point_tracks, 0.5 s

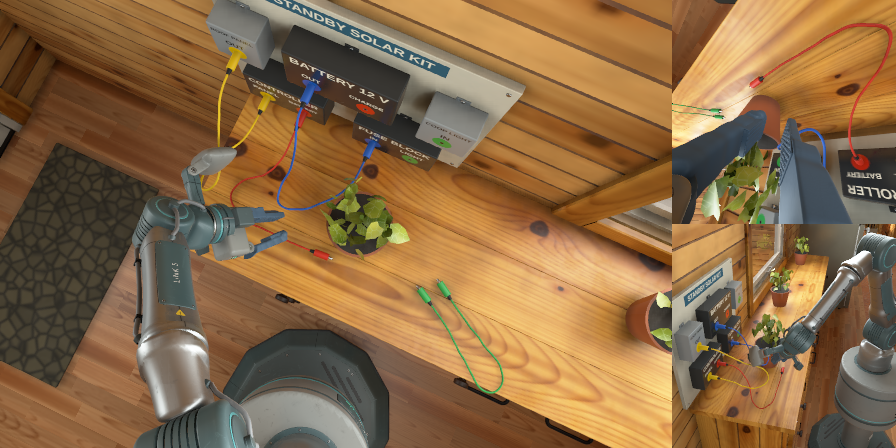R -115 -8 1023, 59 -6 80, -27 -96 13, 24. Base. Camera 1154, 0 -14 -99
0: (226.2, 222.5, 0.926)
1: (277.1, 230.0, 1.020)
2: (271.3, 207.9, 1.025)
base: (0.000, 0.000, 0.000)

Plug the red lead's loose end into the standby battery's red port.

0: (257.5, 234.0, 0.978)
1: (300.9, 254.9, 1.066)
2: (307.4, 233.7, 1.065)
